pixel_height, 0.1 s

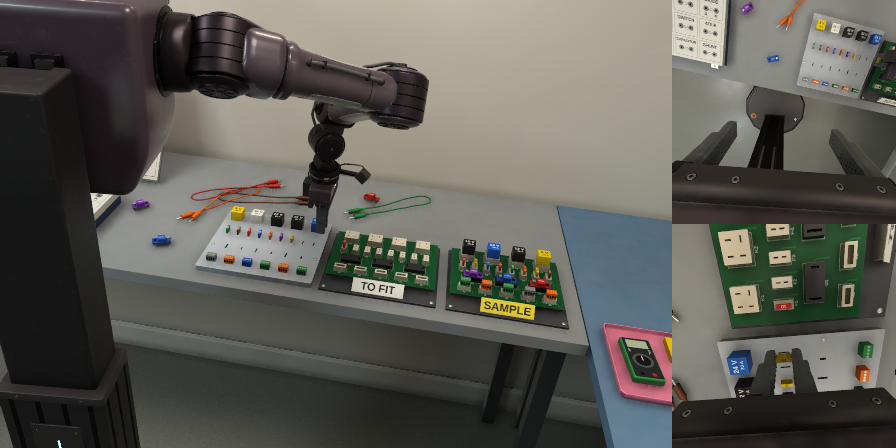R 14 768 1241, 0 100 0, -17 0 -98, 18. L -309 410 1141, 0 100 0, 100 0 -5, 110. Base. Camera 824, 3 52 85, 100 -6 0

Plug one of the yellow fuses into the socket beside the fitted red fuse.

R343229056500500500482 L155079415 B500500500
